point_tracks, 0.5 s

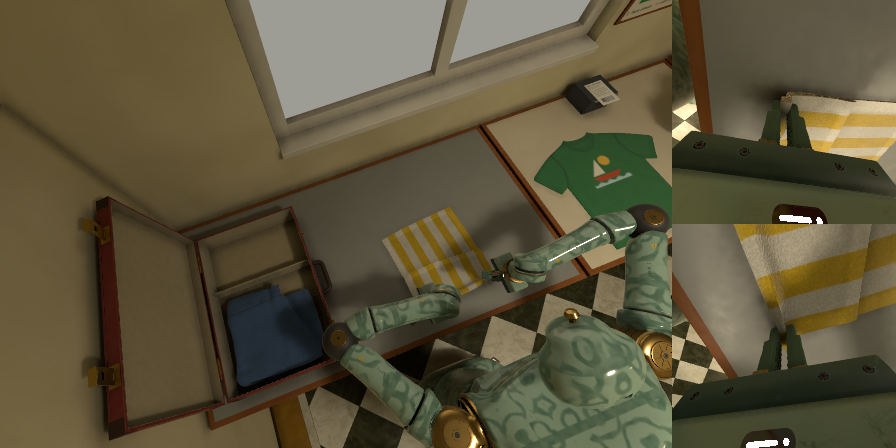R 523 172 1070, 2 27 96, -36 -90 26, 9. L 286 257 1047, 2 27 96, -35 -90 25, 9. Base. Camera 1110, -7 -41 -91
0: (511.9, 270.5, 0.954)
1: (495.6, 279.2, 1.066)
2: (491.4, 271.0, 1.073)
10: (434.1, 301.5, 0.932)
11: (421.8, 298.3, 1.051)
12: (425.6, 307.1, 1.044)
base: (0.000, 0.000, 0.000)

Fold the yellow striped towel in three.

0: (512.1, 270.9, 0.954)
1: (498.6, 284.9, 1.061)
2: (489.0, 266.4, 1.078)
10: (434.2, 301.8, 0.931)
11: (419.5, 293.0, 1.055)
12: (428.2, 313.2, 1.038)
